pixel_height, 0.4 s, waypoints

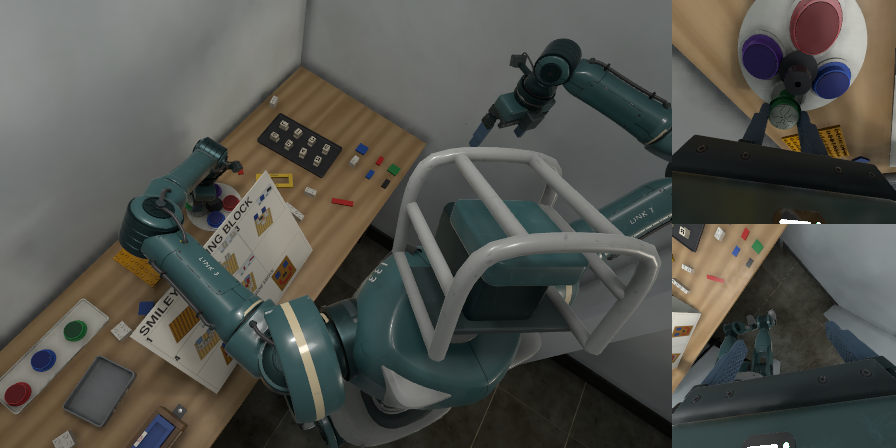R 457 679 565, 0 100 0, 93 0 37, 110. L -220 1013 534, -29 95 -6, 28 2 -96, 39. Base. Camera 1061, 14 89 43, 99 -15 0

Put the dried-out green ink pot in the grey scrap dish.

R497136382 L187193102503488498490 B500500500
